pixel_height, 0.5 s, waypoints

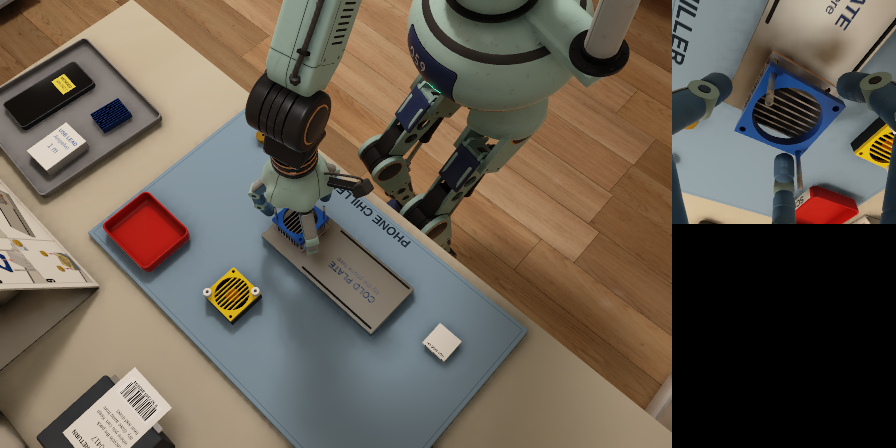R -57 813 433, 0 100 0, -69 0 -72, 82, tips 0 -49 147, 43 25 147, -42 25 147. Base. Camera 888, -1 89 46, 100 1 0

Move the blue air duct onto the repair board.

R300215075500500500486t500508500i494496500m506496500 B500500500
